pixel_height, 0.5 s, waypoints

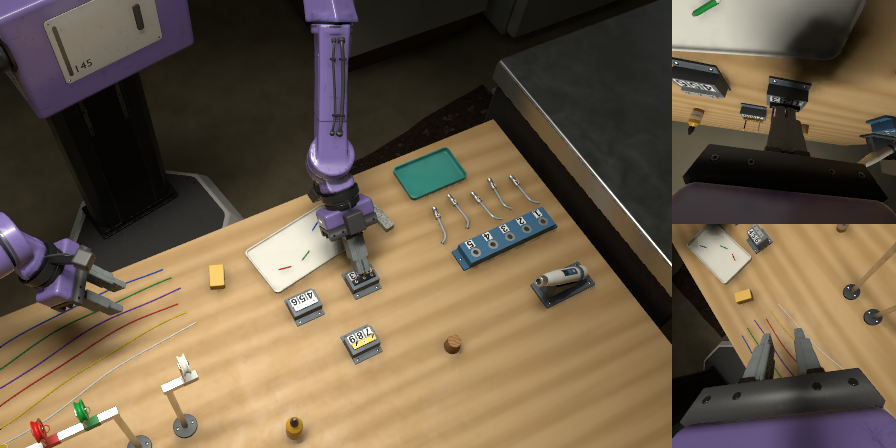R -306 1057 490, 57 82 2, 4 0 -100, 30. L 104 1148 607, 31 74 -60, 89 0 46, 2. Camera 1199, 4 86 52, 100 -5 0

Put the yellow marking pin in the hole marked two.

L359265044500500500498
